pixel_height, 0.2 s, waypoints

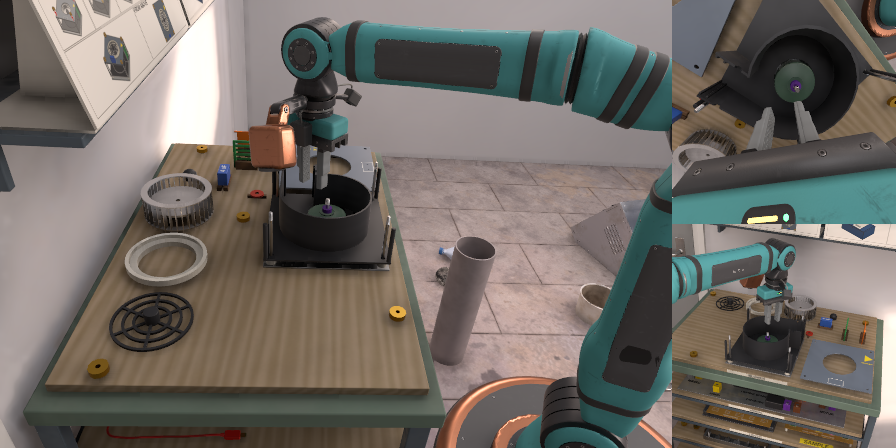R -12 429 776, 3 100 -3, 80 -4 -59, 29. Camera 560, 4 56 83, 100 -7 0

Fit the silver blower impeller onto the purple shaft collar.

R276170135497544501500
